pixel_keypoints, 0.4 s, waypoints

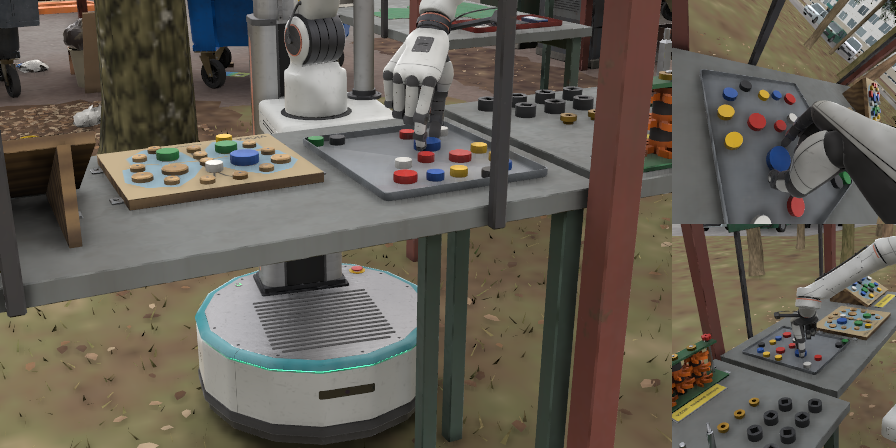R 172 -166 1725, 2 94 35, -42 33 -85, 31, tips 21 31 177, 21 104 178, 9 61 105, -14 57 94, -31 55 84. Camera 483, -1 -94 -35

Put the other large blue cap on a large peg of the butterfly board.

R591273501593365496588371506t501509499i501492499m500501497r500500496l501501497
